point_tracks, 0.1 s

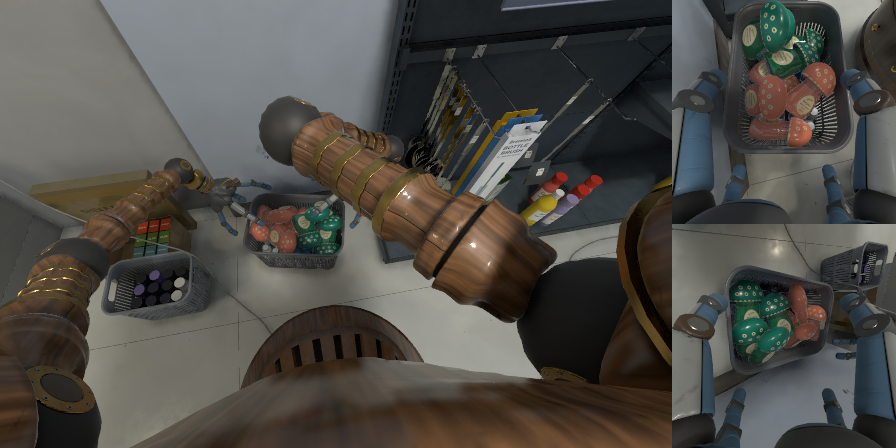R -7 -83 992, -58 46 67, -63 -78 -1, 195, tips 0 -110 179, 109 0 179, 0 109 179, -109 0 179. L -329 -54 1072, 59 40 70, 54 45 -71, 195, tips 0 110 179, 110 0 179, 0 -110 179, -110 0 179. Camera 1238, 0 -47 -88
0: (353.8, 180.8, 0.911)
1: (351.9, 223.2, 0.993)
2: (313.9, 176.5, 0.991)
3: (0.000, -0.110, 0.179)
4: (0.109, 0.000, 0.179)
5: (0.000, 0.109, 0.179)
6: (-0.109, 0.000, 0.179)
10: (222.8, 194.3, 0.988)
11: (259.5, 221.5, 0.996)
12: (241.5, 198.1, 1.149)
13: (0.000, 0.110, 0.179)
14: (0.110, 0.000, 0.179)
15: (0.000, -0.110, 0.179)
16: (-0.110, 0.000, 0.179)

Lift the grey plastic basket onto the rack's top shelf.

0: (355.2, 192.2, 0.952)
1: (351.0, 230.8, 1.039)
2: (318.3, 183.3, 1.035)
10: (223.9, 195.2, 0.995)
11: (260.4, 222.2, 1.003)
12: (242.3, 198.8, 1.155)
